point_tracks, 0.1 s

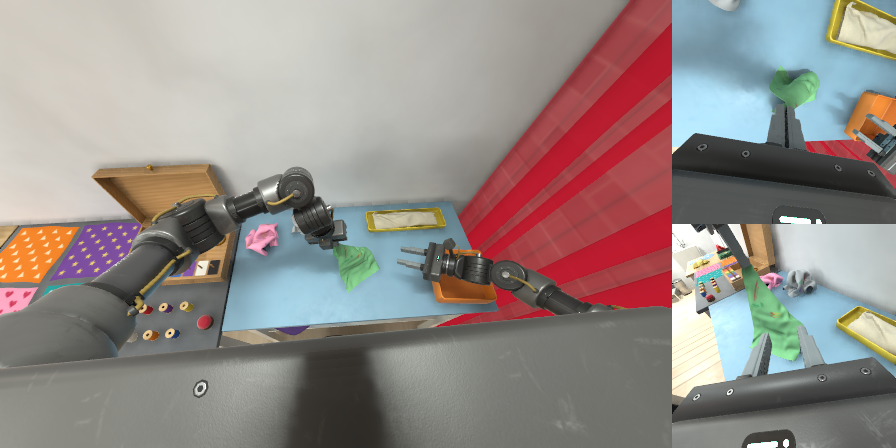R 220 104 736, -86 -13 49, 40 -77 50, 37. L -5 60 712, 24 38 89, 97 -13 -20, 2. Base. Head -5 57. Camera 838, 0 -54 -84
0: (441.8, 262.5, 0.677)
1: (399.6, 262.1, 0.722)
2: (403.9, 247.6, 0.751)
10: (322.6, 228.3, 0.604)
11: (336.8, 241.6, 0.709)
12: (330.1, 242.3, 0.714)
base: (0.000, 0.000, 0.000)
head: (-0.086, 0.995)

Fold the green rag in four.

0: (441.1, 262.6, 0.677)
1: (398.9, 262.2, 0.722)
2: (403.2, 247.6, 0.750)
10: (316.9, 223.4, 0.588)
11: (332.2, 238.7, 0.691)
12: (325.9, 239.0, 0.696)
head: (-0.083, 0.996)
